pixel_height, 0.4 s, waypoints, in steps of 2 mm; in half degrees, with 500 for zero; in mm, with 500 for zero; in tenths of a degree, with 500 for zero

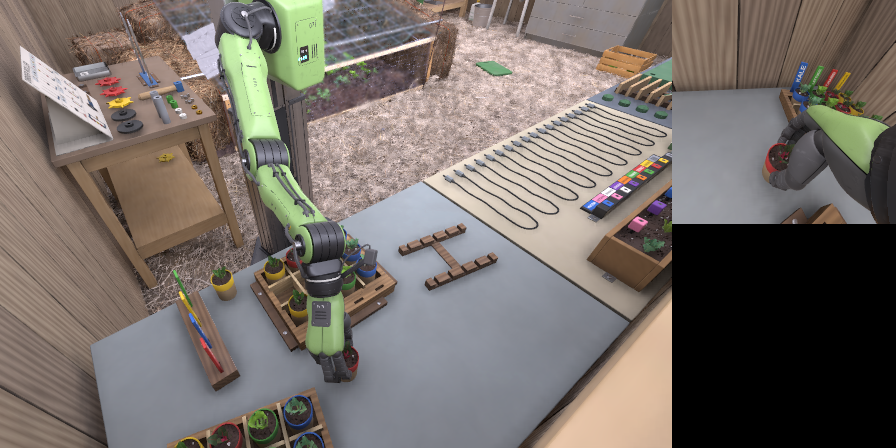R 8 606 277, 25 97 -5, -21 0 -98, 41, tips 15 18 124, 24 73 125, 7 74 125, -10 40 65. Base. Camera 1485, -1 69 72, 100 2 0

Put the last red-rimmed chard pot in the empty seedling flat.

R344353448500500500484t501510499i499497500m500496499r500500496 B500500500
